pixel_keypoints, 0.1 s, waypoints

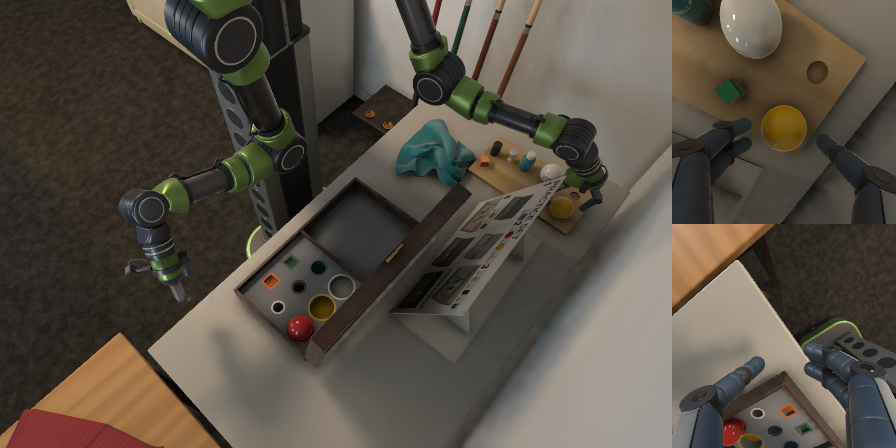R -349 140 1074, 2 51 86, -31 -82 49, 42, tips 0 -30 145, 12 29 146, -12 29 146. L 609 -57 1235, 2 50 86, 94 28 -19, 69, tips 0 44 145, 12 -43 146, -12 -43 146. Base. Camera 1120, -3 -50 -86

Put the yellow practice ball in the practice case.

R331555500350605502346574498t500499500i500500500m500500500 L744433516740478515709466514t500500500i500500500m500500500 B500500500
